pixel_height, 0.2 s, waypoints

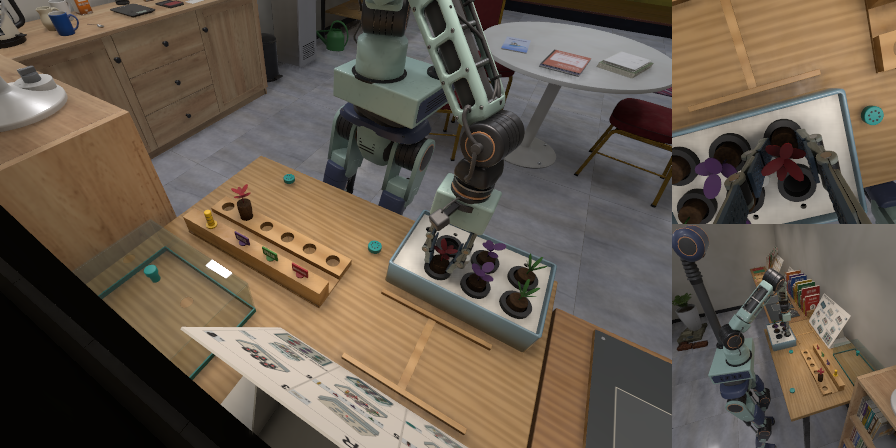R 232 540 420, 0 100 0, -84 0 54, 40. Camera 644, 2 73 69, 100 -3 0

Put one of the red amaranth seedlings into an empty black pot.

R440259097500500500485
